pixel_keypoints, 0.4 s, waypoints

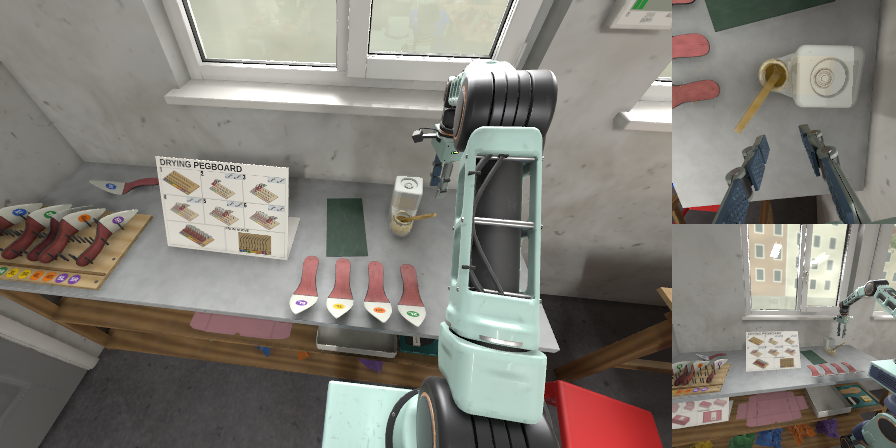R 309 -116 836, 8 65 75, -5 -75 66, 46. Base. Head 6 49. Camera 763, 0 -66 -75

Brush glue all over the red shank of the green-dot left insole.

R623395509607455508601434507 B500500500 E499500
